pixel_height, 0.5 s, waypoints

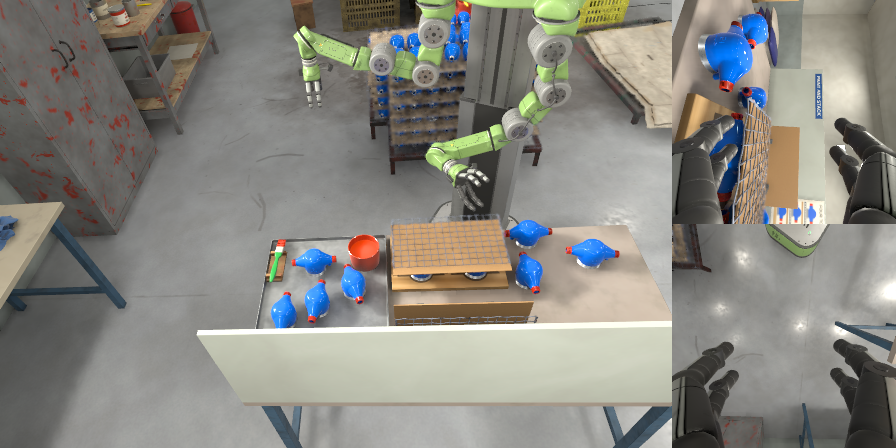R -216 1055 1738, 0 100 0, 1 0 -100, 111, tips 19 -64 146, 18 64 147, -18 64 147, -18 -64 147. L 375 1218 1228, 46 7 -88, 3 -100 -7, 112, tips 19 64 147, 18 -64 147, -18 -64 147, -18 64 147. Base. Camera 1396, -9 73 68, 99 12 0

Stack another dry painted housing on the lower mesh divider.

R315095341500500500501t500499500i500501500m500500500r500501500 L502196195525444523501t500500500i500500500m500500500r500500500 B500500500
